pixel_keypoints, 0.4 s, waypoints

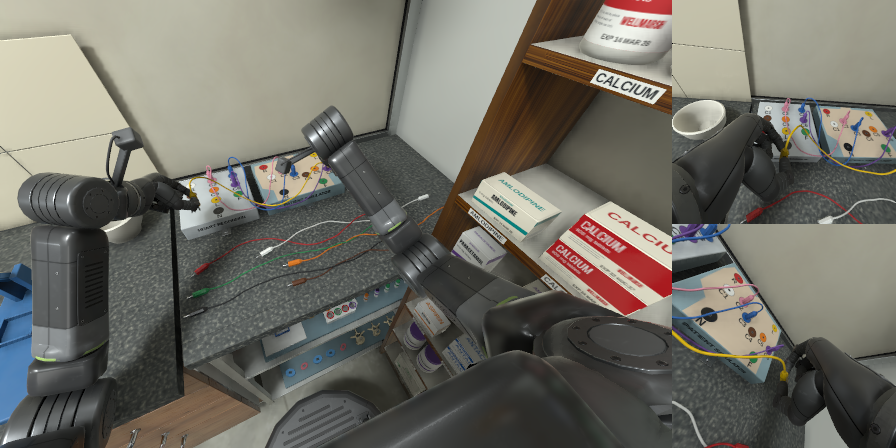R -4 -148 668, 33 42 85, -38 -76 52, 2, tips 18 34 106, 20 57 108, 7 45 63, -10 41 57, -22 41 52. L -298 -51 550, 54 23 81, 64 51 -57, 2, tips 16 -34 106, 18 -58 108, 6 -45 64, -10 -43 56, -22 -42 51. Base. Camera 532, 1 -66 -75

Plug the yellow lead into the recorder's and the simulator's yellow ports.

R487326500492392502490387496t501507496i501492495m500500501r501499501l500501499 L299402541363440537361435530t500497498i500503499m500500500r500500500l501501500 B500500500
